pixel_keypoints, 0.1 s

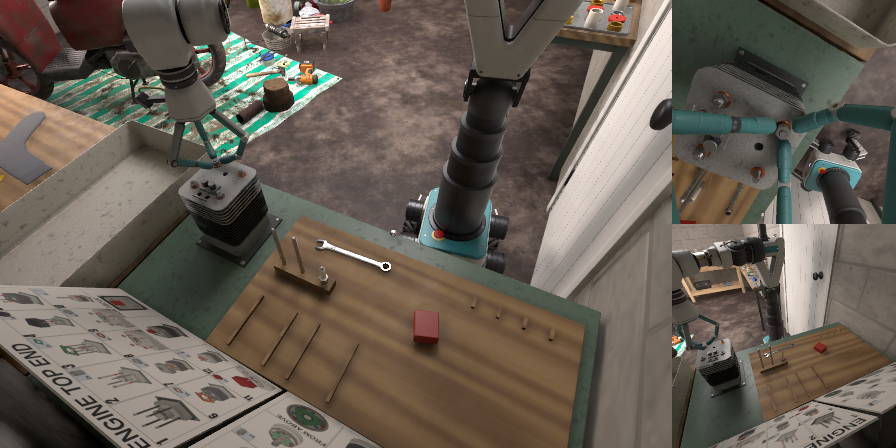R -243 -112 769, 7 63 78, 53 -68 50, 18, tips 0 -16 167, 13 8 167, -13 8 167. Base. Camera 662, -7 -62 -78

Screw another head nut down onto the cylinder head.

R362347499379426500387411499t500500500i500500500m501500500 B500500500
